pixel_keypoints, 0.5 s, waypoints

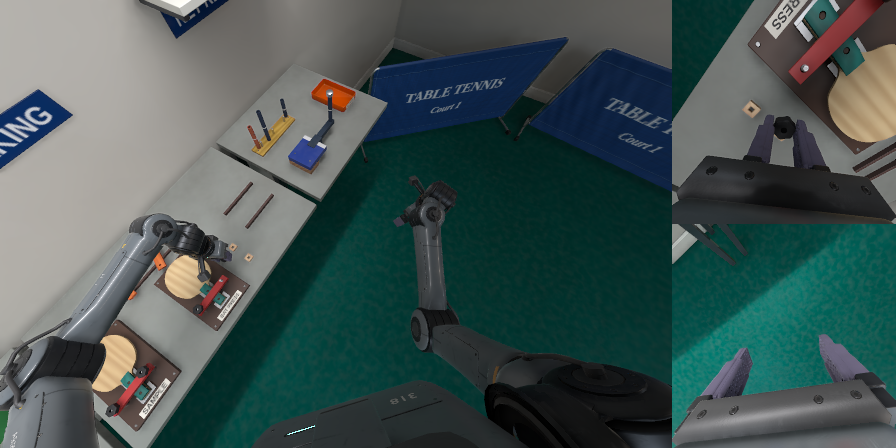R 269 -33 837, -13 23 97, 81 -53 23, 94. L -397 118 790, -1 36 93, -100 5 -3, 29. Base. Camera 864, 0 -36 -93

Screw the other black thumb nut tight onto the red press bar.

R587471500 L362555456379568461385564464 B500500500
